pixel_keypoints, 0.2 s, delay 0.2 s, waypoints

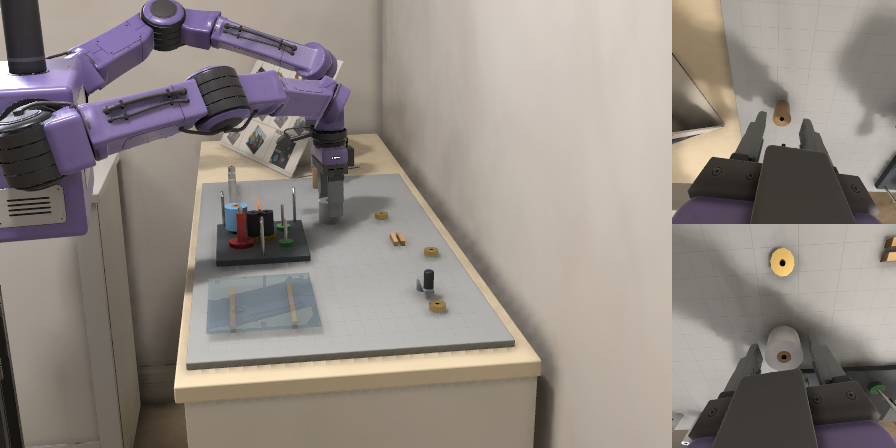R -10 -38 1769, 2 95 32, 25 30 -92, 68. L -39 -145 1985, 2 95 32, -2 32 -95, 49. Base. Camera 574, -2 -95 -32

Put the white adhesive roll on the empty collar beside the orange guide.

R492377499491460491497472507 L480320500 B500500500
